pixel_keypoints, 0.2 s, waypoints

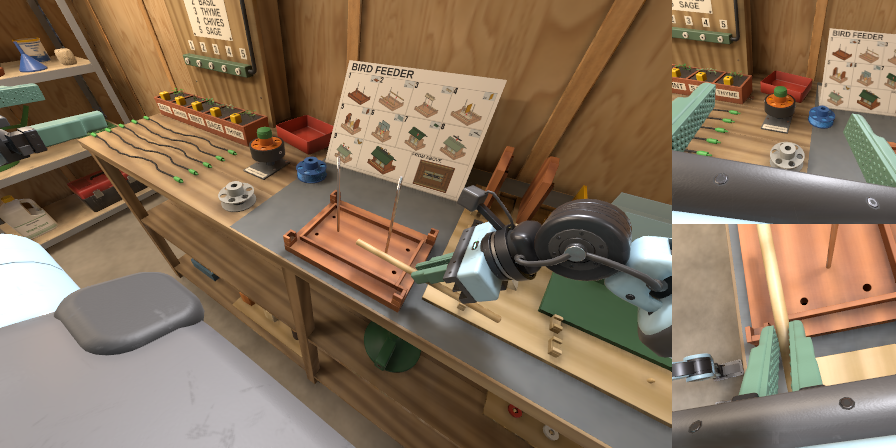R 144 81 433, -54 32 78, 55 -57 61, 11. L -371 -157 349, 39 -56 73, 90 39 -18, 110. Base. Head 34 43. Camera 437, 0 -73 -68

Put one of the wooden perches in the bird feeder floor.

R618526509554561517558550501 L113366502 B500500500
